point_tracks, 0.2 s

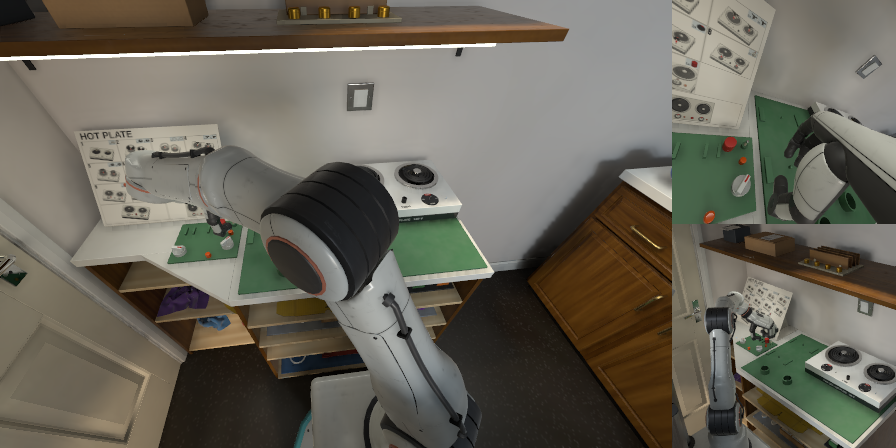R -286 -2 746, 1 69 72, 46 -64 61, 20, tips 24 38 154, 24 96 156, 9 62 106, -15 57 94, -30 56 85. Base. Head -7 46. Camera 631, 0 -70 -72
0: (223.1, 189.9, 0.660)
1: (231.5, 226.9, 0.734)
2: (241.1, 218.1, 0.759)
3: (0.024, 0.038, 0.154)
4: (0.024, 0.096, 0.156)
5: (0.009, 0.062, 0.106)
6: (-0.015, 0.057, 0.094)
7: (-0.030, 0.056, 0.085)
base: (0.000, 0.000, 0.000)
head: (-0.120, 0.800)

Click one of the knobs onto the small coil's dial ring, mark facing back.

0: (209.7, 196.7, 0.667)
1: (218.9, 232.7, 0.741)
2: (229.3, 224.2, 0.765)
4: (0.024, 0.095, 0.156)
